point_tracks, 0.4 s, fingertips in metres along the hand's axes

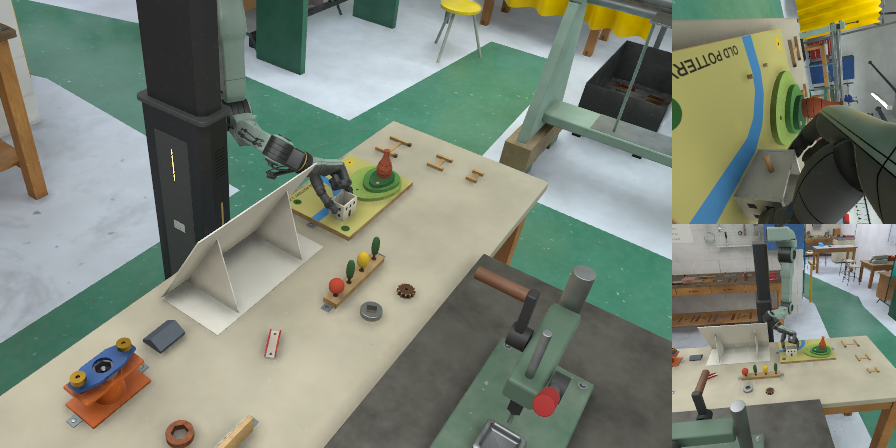R 17 -69 1805, 51 83 23, 56 -52 64, 42, tips 19 14 149, 19 97 150, 8 54 75, -14 52 67. Base. Camera 1121, 8 -78 -62
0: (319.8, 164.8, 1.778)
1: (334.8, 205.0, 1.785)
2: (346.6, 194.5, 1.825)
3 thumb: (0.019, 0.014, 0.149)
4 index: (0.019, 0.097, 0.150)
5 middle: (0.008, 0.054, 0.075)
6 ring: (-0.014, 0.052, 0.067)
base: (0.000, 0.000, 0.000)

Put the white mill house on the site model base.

0: (319.9, 165.3, 1.779)
1: (334.4, 205.7, 1.785)
2: (346.9, 194.6, 1.827)
3 thumb: (0.019, 0.011, 0.149)
4 index: (0.019, 0.099, 0.150)
5 middle: (0.008, 0.053, 0.076)
base: (0.000, 0.000, -0.001)
